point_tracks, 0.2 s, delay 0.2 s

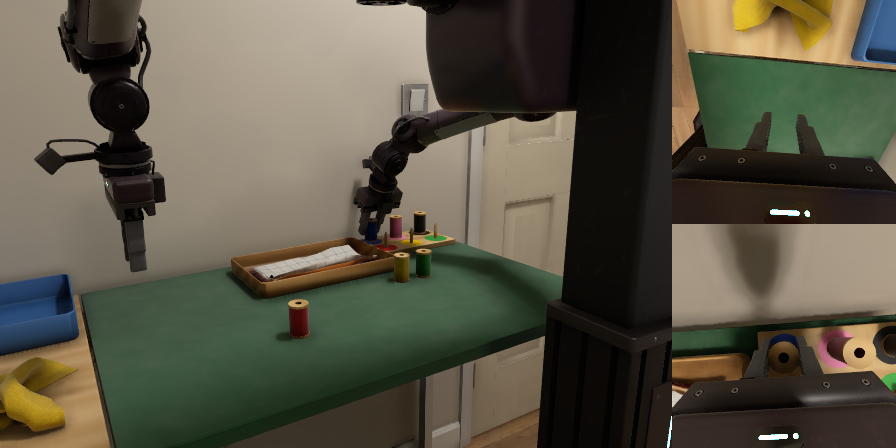R 86 12 1351, -19 79 58, 87 -14 47, 32. L -277 45 723, -2 95 32, -49 -29 82, 32. Base. Camera 1164, -2 -97 -24
0: (379.6, 189.0, 1.282)
1: (359.8, 228.9, 1.339)
2: (376.8, 226.1, 1.364)
10: (125.0, 170.8, 0.684)
11: (131.1, 249.5, 0.744)
12: (137.6, 262.6, 0.701)
base: (0.000, 0.000, 0.000)

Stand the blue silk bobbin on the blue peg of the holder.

0: (379.5, 189.8, 1.282)
1: (360.3, 229.6, 1.340)
2: (376.0, 227.0, 1.363)
10: (124.9, 170.8, 0.684)
11: (131.0, 249.6, 0.744)
12: (137.6, 262.6, 0.701)
